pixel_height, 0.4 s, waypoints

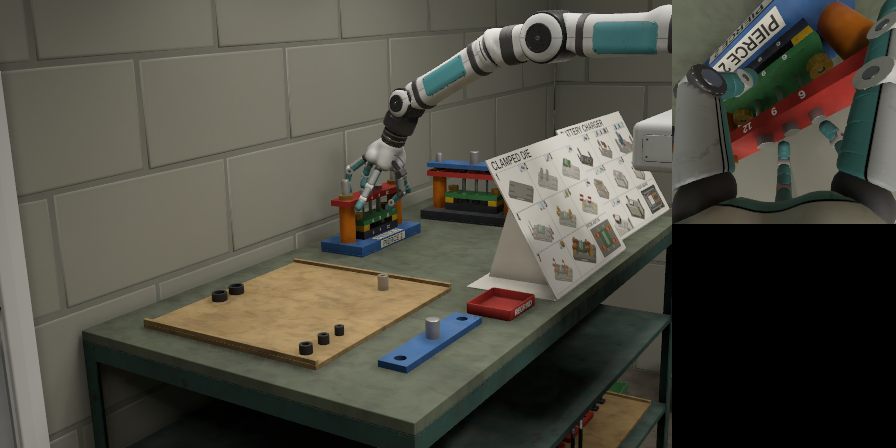R 69 424 2052, -35 90 25, -73 -43 52, 96, tips 0 -56 146, 112 -36 130, 33 45 147, -33 45 147, -111 -36 131. Base. Camera 544, -1 23 97, 100 4 0

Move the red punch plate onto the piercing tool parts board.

R370196113500502499501t500500500i502500498m500500500r500501500l498499498 B499499500
